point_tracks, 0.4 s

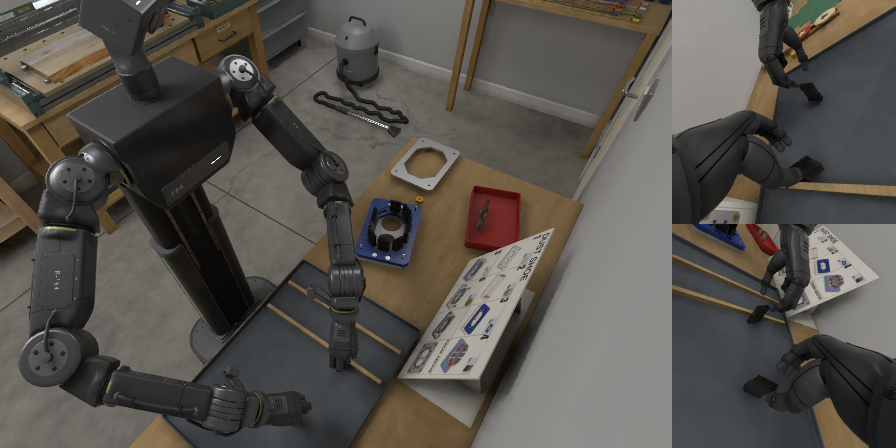R -100 406 879, 4 63 78, 97 -22 12, 31, tips 12 18 105, 19 61 106, 5 61 105, -8 34 55, -18 33 50. L 6 308 952, 5 63 78, 10 -78 62, 30, tips 13 -18 105, 20 -61 105, 6 -61 105, -9 -33 56, -18 -32 50. Base. Camera 1873, -5 -63 -78
0: (280.6, 393.7, 0.786)
1: (277.3, 413.6, 0.876)
2: (300.3, 407.2, 0.882)
3: (0.012, 0.018, 0.105)
4: (0.019, 0.061, 0.106)
5: (0.005, 0.061, 0.105)
6: (-0.008, 0.034, 0.055)
7: (-0.018, 0.033, 0.050)
10: (334.9, 332.9, 0.858)
11: (338.5, 343.8, 0.967)
12: (336.6, 364.8, 0.936)
13: (0.013, -0.018, 0.105)
14: (0.020, -0.061, 0.105)
15: (0.006, -0.061, 0.105)
16: (-0.009, -0.033, 0.056)
17: (-0.018, -0.032, 0.050)
base: (0.000, 0.000, 0.000)

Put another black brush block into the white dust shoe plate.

0: (281.3, 392.9, 0.790)
1: (279.0, 415.1, 0.877)
2: (300.6, 404.2, 0.889)
10: (335.8, 332.6, 0.863)
11: (339.3, 343.5, 0.972)
12: (337.3, 364.4, 0.941)
16: (-0.009, -0.034, 0.055)
